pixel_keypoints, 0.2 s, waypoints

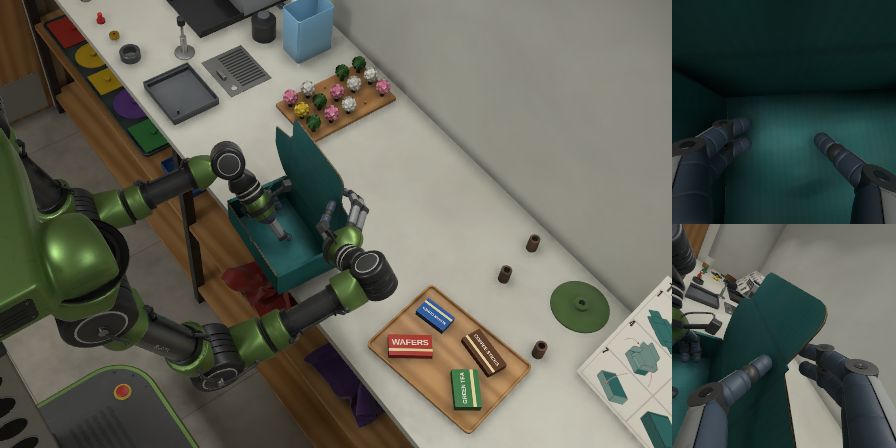R 9 -46 1824, -4 -78 62, 78 -41 -47, 27, tips 0 -22 144, 12 22 146, -12 23 146. L -130 -4 2032, 34 35 87, 40 79 -47, 67, tips 0 42 144, 12 -43 147, -12 -42 145. Base. Camera 1679, 5 -58 -81

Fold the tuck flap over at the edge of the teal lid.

R503524502494467505508447499t500496501i500503501m500502501 L423474508450526507435478508t500502501i500500500m500500502 B500500500
